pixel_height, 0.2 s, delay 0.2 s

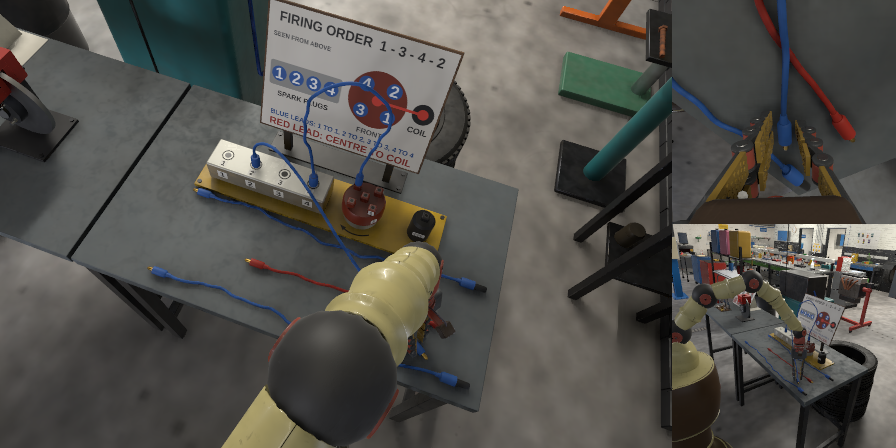R 238 963 233, 18 96 -23, 80 -1 59, 27. Base. Camera 993, 6 88 47, 100 -7 0

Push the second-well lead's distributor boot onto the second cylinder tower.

R414340024500500500499 B500500500
